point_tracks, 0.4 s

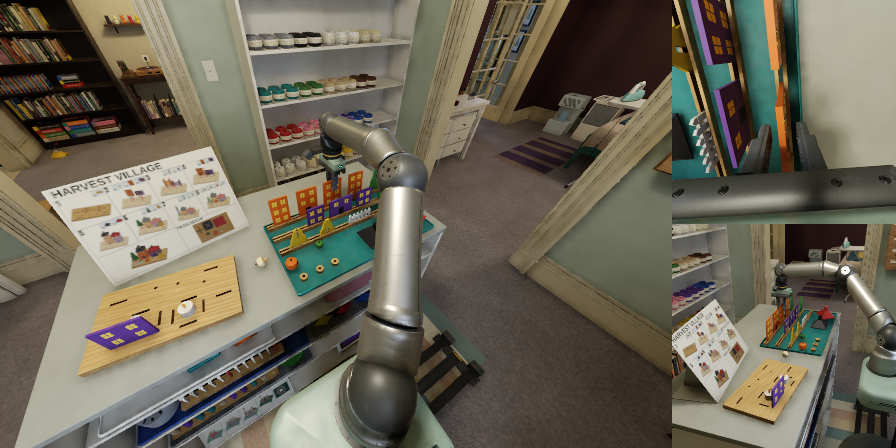R -15 -148 858, 0 73 69, -52 -59 62, 26. Base. Head -29 44. Camera 600, 0 -72 -69
0: (330.8, 154.9, 0.775)
1: (334.2, 187.2, 0.843)
2: (328.1, 181.4, 0.872)
base: (0.000, 0.000, 0.000)
head: (-0.515, 0.762)

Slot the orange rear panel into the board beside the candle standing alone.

0: (330.9, 161.9, 0.792)
1: (334.2, 192.8, 0.861)
2: (328.3, 186.9, 0.890)
